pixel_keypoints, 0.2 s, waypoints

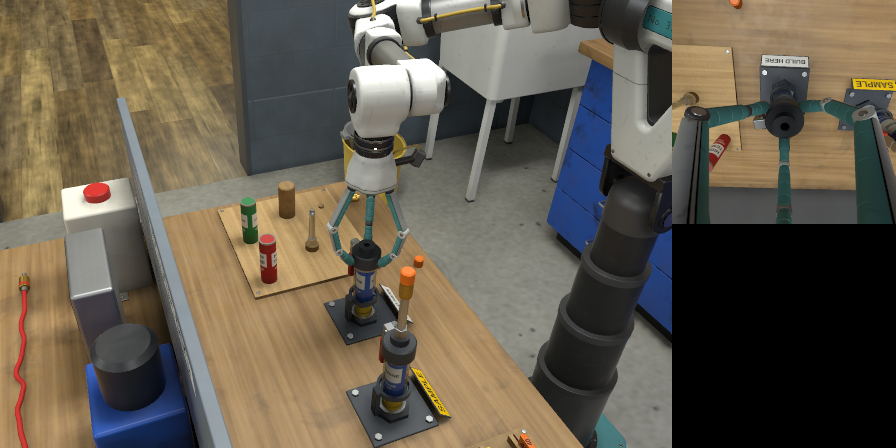R 52 51 1045, -2 80 60, -10 59 -80, 43, tips 0 -27 198, 24 14 198, -25 15 199. Base. Camera 804, 2 -80 -60

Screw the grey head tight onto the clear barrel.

R533455501542539484516549516t500521494i470486489m529481489 B500500500
